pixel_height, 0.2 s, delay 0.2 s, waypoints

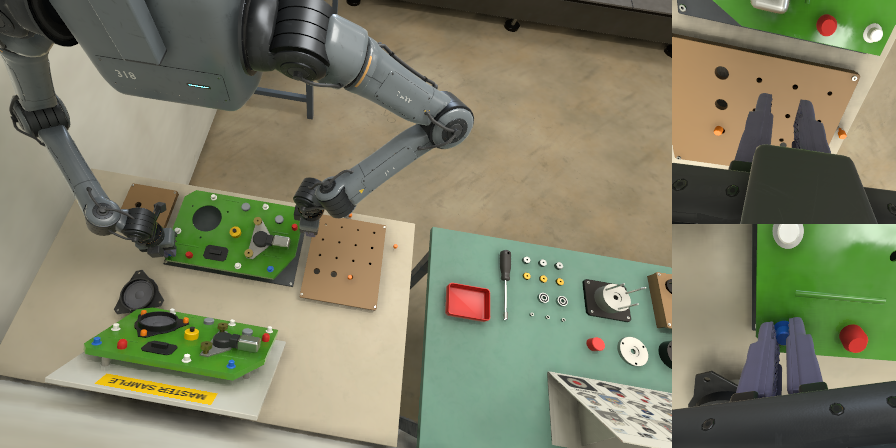R -452 1077 368, 0 100 0, 99 0 11, 12. L -20 993 418, 0 100 0, 15 0 99, 22. Base. Camera 1135, 5 92 40, 100 -5 0

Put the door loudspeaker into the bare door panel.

R168251057500501499539 L311228142 B500500500
